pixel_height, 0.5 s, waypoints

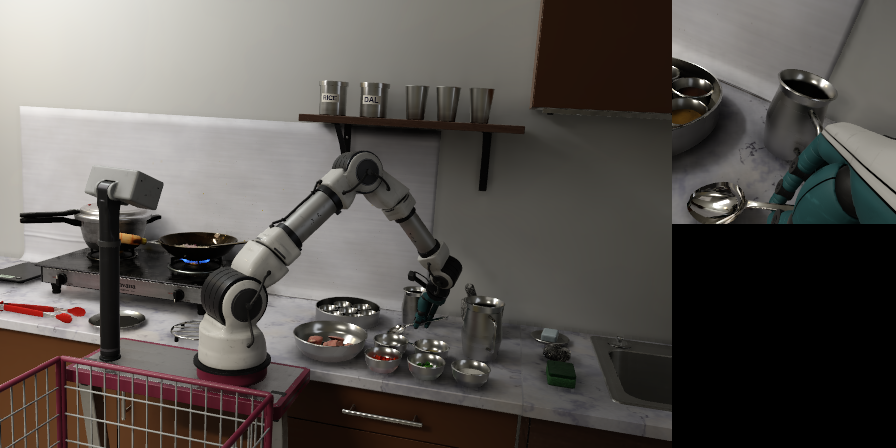R 271 599 1771, -27 96 7, 23 -1 97, 0, tips 17 42 123, 21 57 126, 6 33 91, -10 44 112. Camera 641, 1 17 98, 100 -5 0

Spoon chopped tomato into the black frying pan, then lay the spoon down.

R417319054500500498500t495505499i500496499m500501502r500495497
